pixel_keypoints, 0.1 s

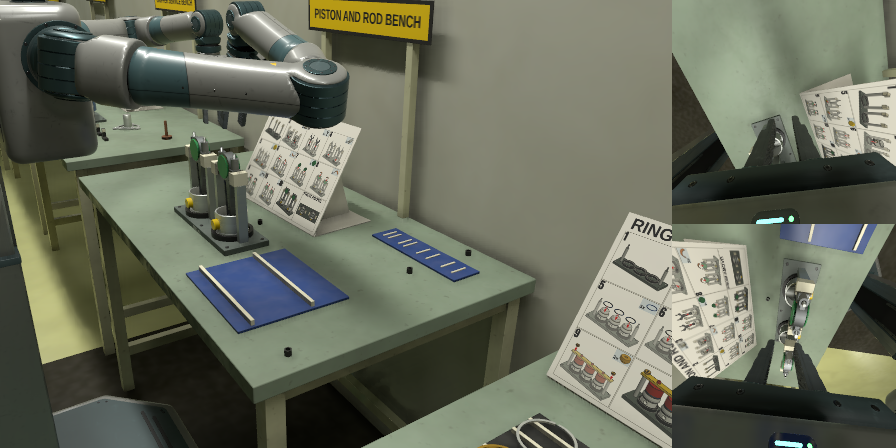R -247 -247 1400, -23 71 66, -83 21 -51, 36. L -353 -303 1676, -2 92 38, 92 -14 38, 30. Base. Camera 604, 1 -92 -38

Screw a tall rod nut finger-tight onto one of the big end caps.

R423276459429347455408351454 L387307474400371473381372476 B500500500
